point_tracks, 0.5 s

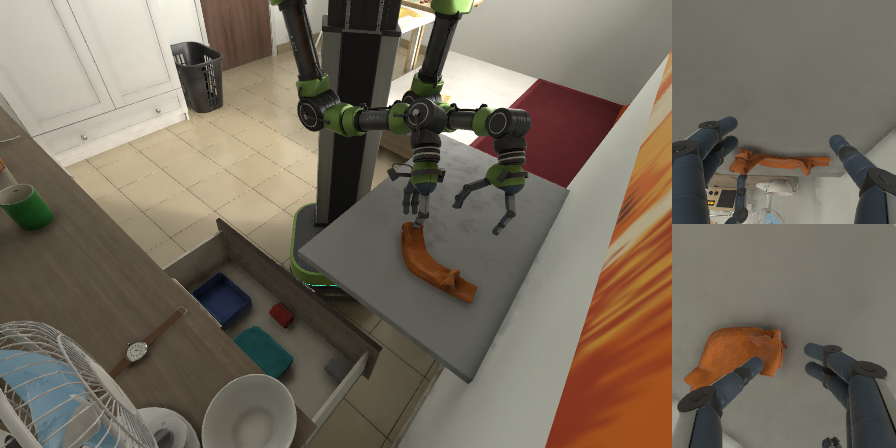R 197 -20 829, -6 80 60, -6 -60 79, 44, tips 0 -31 145, 12 30 147, -12 30 147. L 367 -21 853, -44 81 39, 65 59 -49, 100, tips 0 59 146, 12 -58 147, -12 -58 147. Base. Camera 1487, 7 -68 -73
0: (423.5, 172.7, 0.757)
1: (416.2, 222.7, 0.804)
2: (409.9, 207.8, 0.855)
3: (0.000, -0.031, 0.145)
4: (0.012, 0.030, 0.147)
5: (-0.012, 0.030, 0.147)
10: (506.3, 174.9, 0.807)
11: (497.0, 228.6, 0.824)
12: (457.4, 202.1, 0.883)
13: (0.000, 0.059, 0.146)
14: (0.012, -0.058, 0.147)
15: (-0.012, -0.058, 0.147)
base: (0.000, 0.000, 0.000)

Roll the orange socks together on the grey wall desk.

0: (429.3, 186.8, 0.717)
1: (416.3, 227.9, 0.802)
2: (412.1, 206.2, 0.836)
3: (0.000, -0.032, 0.146)
5: (-0.012, 0.031, 0.147)
10: (506.3, 174.9, 0.807)
11: (497.1, 228.7, 0.824)
12: (457.4, 202.1, 0.883)
13: (0.000, 0.059, 0.145)
